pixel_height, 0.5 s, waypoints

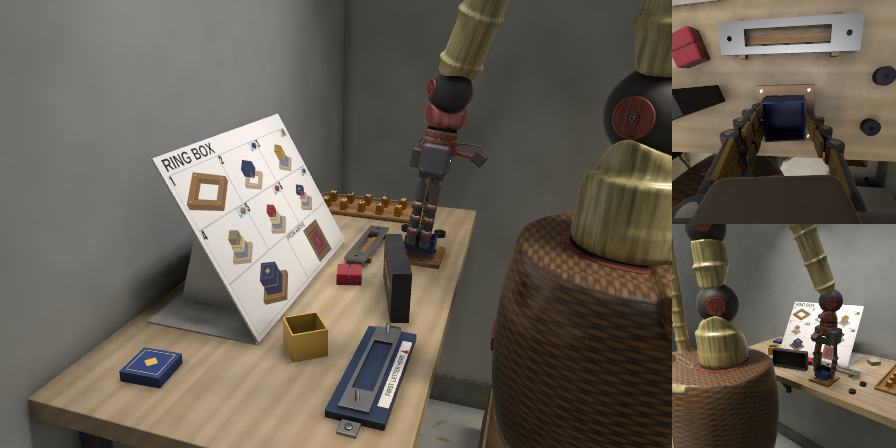R 176 391 1010, -13 99 -8, 30 12 95, 56. Camera 444, 0 35 94, 100 -1 0

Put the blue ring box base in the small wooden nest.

R422235044500500500496
